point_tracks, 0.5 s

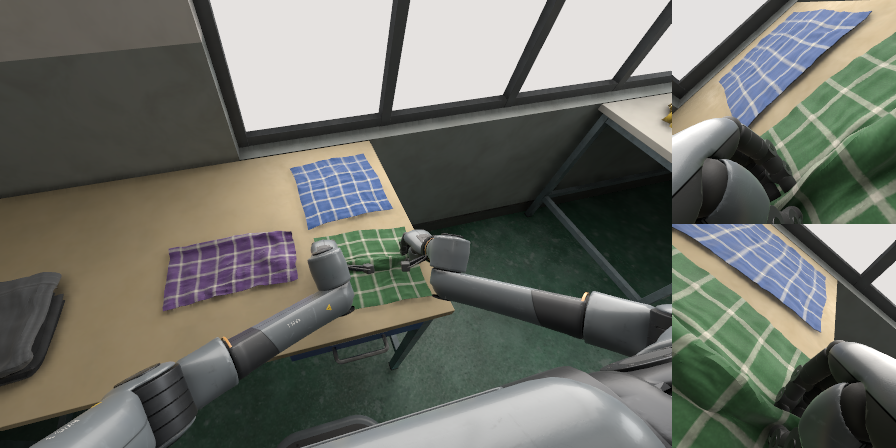R 203 97 843, 0 61 79, -17 -78 60, 5, tips 18 41 120, 25 59 122, 6 65 123, -14 64 121. L -17 119 825, 0 60 80, 17 79 -59, 12, tips 18 -36 121, 25 -63 123, 6 -66 123, -14 -63 121. Base. Head -14 52. Camera 1493, 0 -61 -80
0: (416.8, 232.7, 0.748)
1: (408.9, 261.6, 0.835)
2: (406.1, 253.9, 0.850)
3: (0.018, 0.041, 0.120)
4: (0.025, 0.059, 0.122)
5: (0.006, 0.065, 0.123)
6: (-0.014, 0.064, 0.121)
10: (328.2, 242.3, 0.729)
11: (329.9, 271.6, 0.815)
12: (328.0, 261.5, 0.834)
13: (0.018, -0.036, 0.121)
14: (0.025, -0.063, 0.123)
15: (0.006, -0.066, 0.123)
16: (-0.014, -0.063, 0.121)
base: (0.000, 0.000, 0.000)
head: (-0.246, 0.907)

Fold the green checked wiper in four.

0: (416.9, 232.8, 0.749)
1: (408.7, 261.0, 0.838)
2: (406.4, 254.9, 0.850)
3: (0.019, 0.052, 0.116)
4: (0.024, 0.051, 0.120)
5: (0.006, 0.058, 0.122)
6: (-0.014, 0.058, 0.121)
10: (328.1, 242.9, 0.731)
11: (329.3, 270.4, 0.820)
12: (328.1, 264.1, 0.832)
13: (0.019, -0.054, 0.115)
14: (0.024, -0.051, 0.120)
15: (0.006, -0.057, 0.122)
16: (-0.014, -0.060, 0.121)
head: (-0.245, 0.906)
